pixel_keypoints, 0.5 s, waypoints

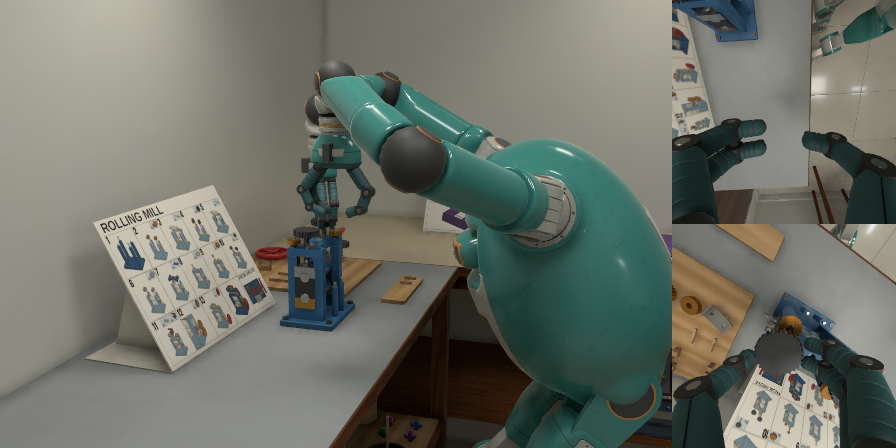R -28 -12 1726, 0 97 22, 24 22 -95, 51, tips 0 -40 145, 12 30 146, -12 26 146. L 2 -13 1416, 1 98 21, 90 8 -42, 34, tips 0 26 130, 12 -25 130, -12 -25 130. Base. Camera 1369, -1 -98 -22

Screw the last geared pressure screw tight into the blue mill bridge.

R486408501475486498499494504t500503500i500505500m500509500 L499386500515489499485485501t500500500i500500500m500500500 B500500500
